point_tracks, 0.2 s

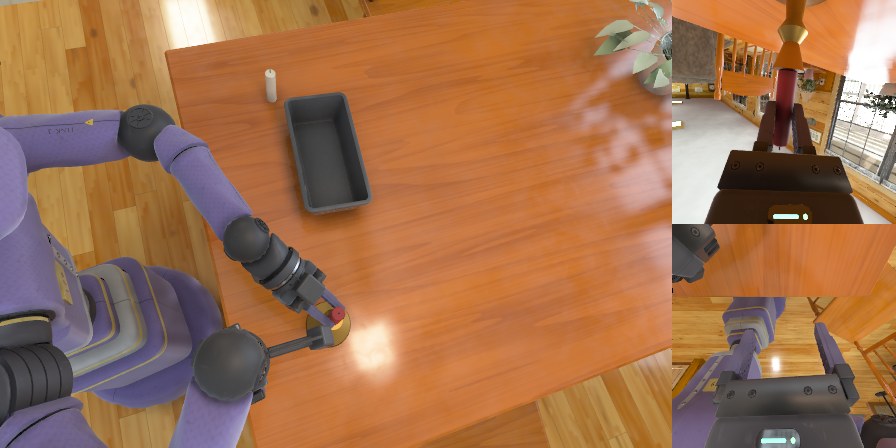R -119 187 554, -11 32 94, 42 87 -25, 68. L -7 138 638, 66 66 37, 57 -75 32, 18. Camera 777, 11 -32 -94
0: (235.7, 362.2, 0.441)
1: (234.5, 331.5, 0.564)
2: (258.3, 394.3, 0.543)
10: (275.3, 264.3, 0.594)
11: (337.6, 302.2, 0.644)
12: (323.3, 322.6, 0.632)

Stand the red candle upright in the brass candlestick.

0: (237.0, 362.1, 0.441)
1: (235.5, 331.4, 0.565)
2: (259.3, 394.2, 0.543)
10: (277.1, 264.8, 0.594)
11: (335.1, 307.0, 0.643)
12: (327.7, 317.6, 0.637)
